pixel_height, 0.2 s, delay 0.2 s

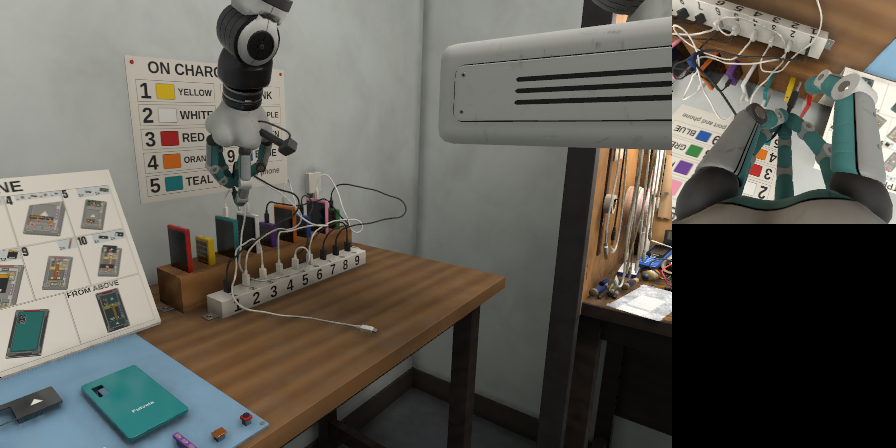R -179 104 782, -23 87 44, -97 -18 -14, 0, tips 0 -5 144, 48 -15 147, 6 6 143, -5 9 144, -10 -1 146. Base. Camera 354, 0 23 97, 100 1 0

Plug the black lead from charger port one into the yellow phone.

R207181240499525522499t500514491i500500500m492490491r507489491l514502492 B500500500
